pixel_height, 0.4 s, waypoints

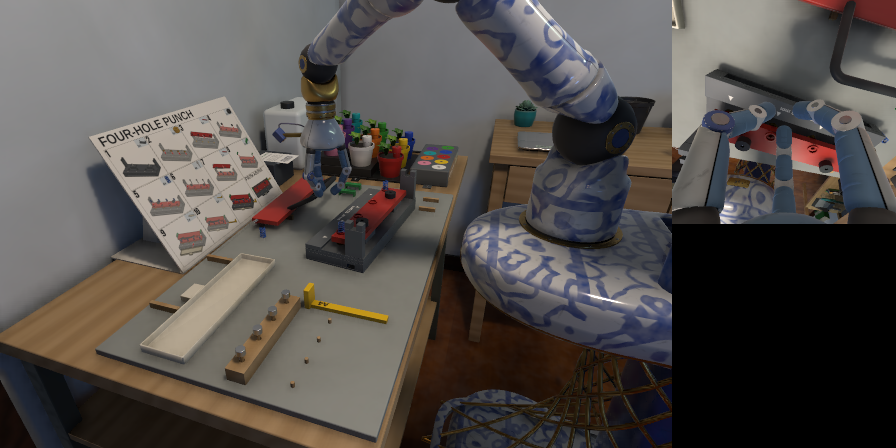R -33 334 833, 1 100 -5, 61 4 80, 22, tips 0 -19 147, 17 9 147, -16 10 147. Base. Camera 453, -1 45 89, 100 3 0

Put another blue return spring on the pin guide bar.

R306195104501413504501t500500500i500500500m500500500 B500500500
